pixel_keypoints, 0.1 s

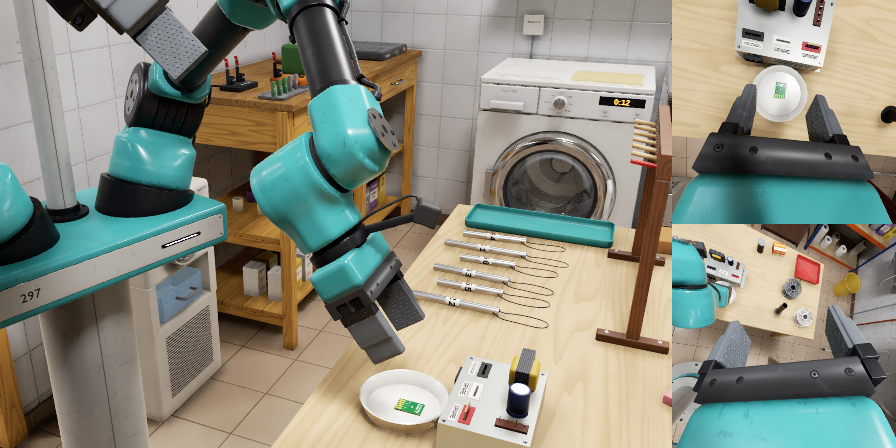R -136 -149 527, 69 71 -13, -8 -10 -99, 94. L 64 115 723, 55 83 9, -39 35 -85, 62. Camera 474, 0 -93 -37

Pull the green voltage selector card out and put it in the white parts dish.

R231104500 L478462491520640470556570509
